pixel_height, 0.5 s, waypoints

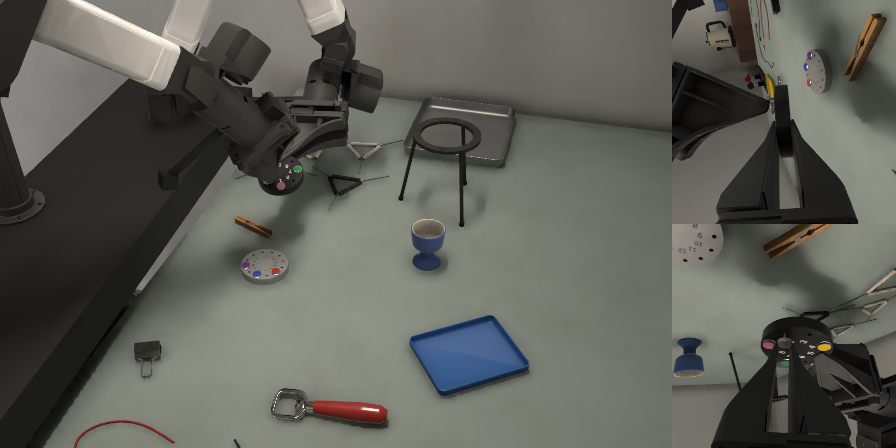R -116 611 946, 50 76 41, -36 -25 90, 11. L -102 620 1003, -14 31 -94, 7 95 31, 12. Camera 728, -2 60 80, 100 3 0

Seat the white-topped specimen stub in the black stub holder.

R267175113500500500490 L279158108500500500490
